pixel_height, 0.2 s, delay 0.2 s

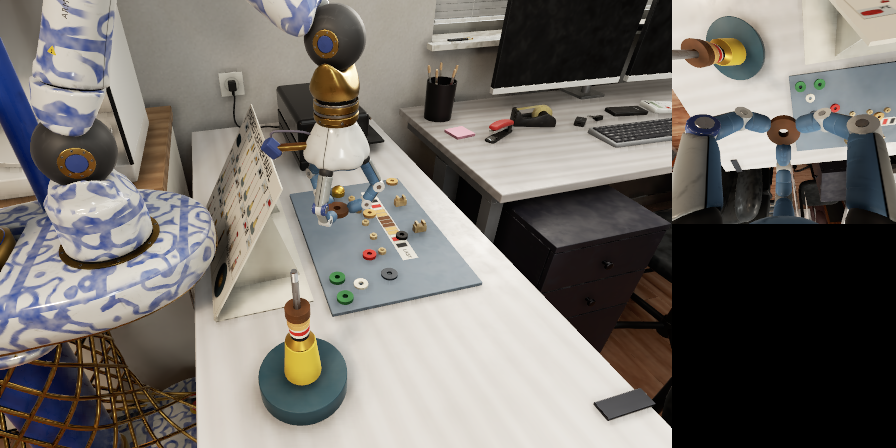R -1 359 542, 0 100 1, 38 -1 93, 30, tips 0 -24 132, 20 11 132, -19 11 132. Base. Camera 607, -1 57 82, 100 1 0

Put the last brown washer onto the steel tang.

R307228282499503500485t500503499i496498498m504498498 B500500500
